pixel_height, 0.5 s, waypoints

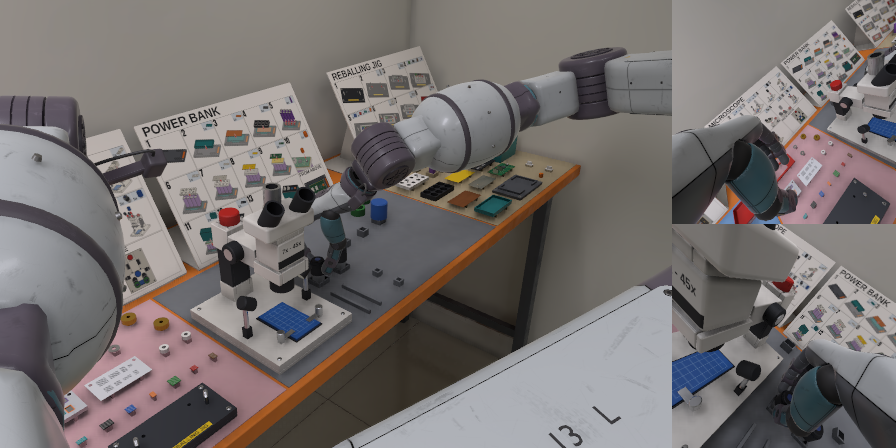R -43 563 906, 0 100 0, -90 0 44, 19, tips 23 40 152, 30 79 154, 6 80 154. L -297 384 565, 0 100 0, 49 0 -87, 42, tips 21 -27 153, 30 -89 155, 6 -89 154. Base. Camera 608, -1 47 88, 100 2 0

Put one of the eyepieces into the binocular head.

R317251069500500500485t500514496i500490497m501492497 L090289225500500500501t500500500 B500500500
